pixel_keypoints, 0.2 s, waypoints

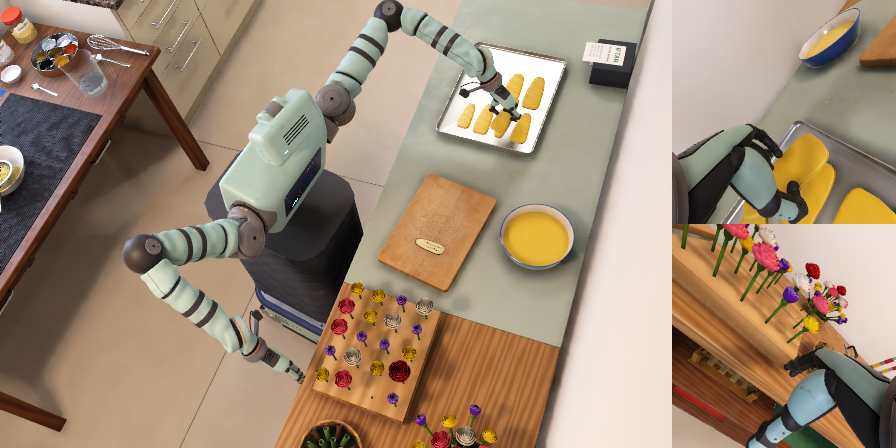R -131 374 1697, 14 46 88, 85 40 -35, 81, tips 13 -10 103, 18 89 104, 3 90 105. L 497 -314 1937, 18 48 86, -79 -44 42, 22, tips 14 -15 91, 14 -63 91, 5 -37 55. Base. Camera 1672, -18 -48 -86

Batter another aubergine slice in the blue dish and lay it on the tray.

R439694500433700500465727500 L664279515659317513667322516t500497500i501503499m500500500
